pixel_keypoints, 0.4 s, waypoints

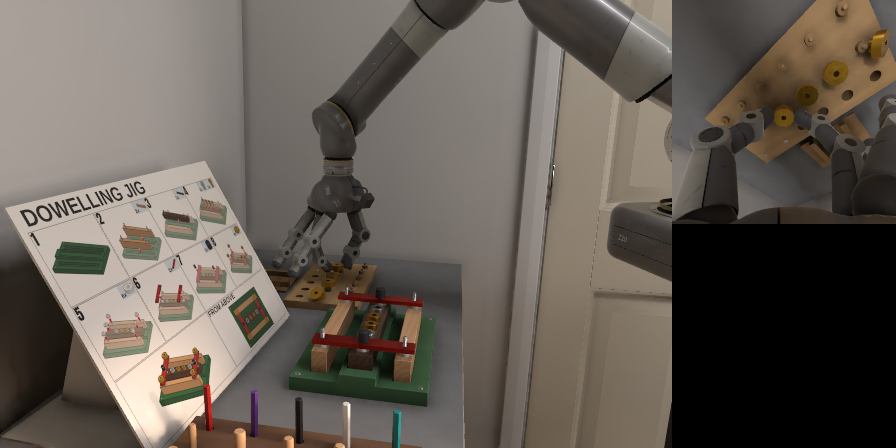R 2 73 1143, -1 97 23, -84 12 -54, 24, tips 0 -25 176, 30 115 165, 0 22 178, -30 118 163. Base. Camera 1243, 2 -97 -23

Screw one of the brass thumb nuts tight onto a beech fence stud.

R506427475510515475500520476t500503499i500496502m500495498r500495503 B500500500
